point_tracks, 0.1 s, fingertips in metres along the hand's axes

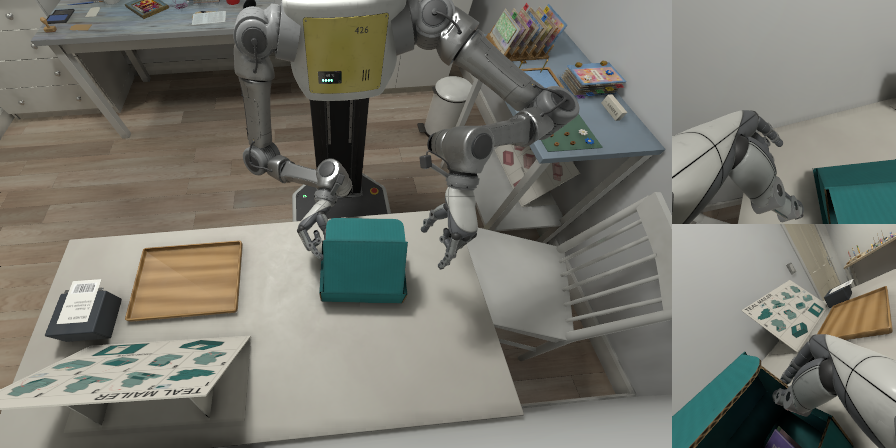R -33 80 840, 37 92 -14, -92 34 -20, 0, tips 17 42 134, 18 59 135, 7 48 71, -11 46 63. L 224 50 727, -30 61 74, -27 -79 54, 57, tips 10 -1 134, 16 -101 135, 7 -47 80, -11 -43 71. Base. Camera 873, -1 -52 -86
0: (306.6, 212.0, 0.857)
1: (326.0, 251.7, 0.842)
2: (319.1, 254.4, 0.838)
3 thumb: (0.017, 0.042, 0.134)
4 index: (0.018, 0.059, 0.135)
5 middle: (0.007, 0.048, 0.071)
6 ring: (-0.011, 0.046, 0.063)
10: (463.1, 211.8, 0.639)
11: (424.7, 231.2, 0.748)
12: (439.4, 258.9, 0.706)
13 thumb: (0.010, -0.001, 0.134)
14 index: (0.016, -0.101, 0.135)
15 middle: (0.007, -0.047, 0.080)
16 ring: (-0.011, -0.043, 0.071)
base: (0.000, 0.000, 0.000)

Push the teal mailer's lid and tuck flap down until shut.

0: (306.7, 212.5, 0.857)
1: (326.3, 252.1, 0.843)
2: (319.4, 254.8, 0.839)
3 thumb: (0.017, 0.048, 0.132)
4 index: (0.019, 0.053, 0.134)
5 middle: (0.007, 0.047, 0.070)
6 ring: (-0.011, 0.046, 0.062)
10: (450.8, 210.3, 0.617)
11: (419.1, 226.3, 0.735)
12: (430.1, 255.6, 0.696)
